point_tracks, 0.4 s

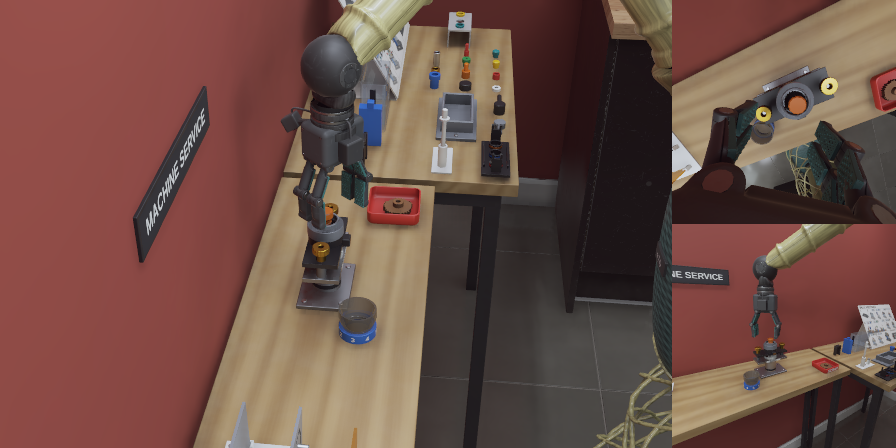R -3 -30 1506, 1 83 56, 74 -39 55, 75. Camera 1002, -1 -83 -56
0: (331.6, 134.4, 1.438)
1: (309.4, 215.2, 1.480)
2: (355.3, 191.6, 1.533)

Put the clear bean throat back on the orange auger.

0: (354.8, 192.9, 1.408)
1: (335.0, 275.4, 1.446)
2: (373.9, 245.2, 1.507)
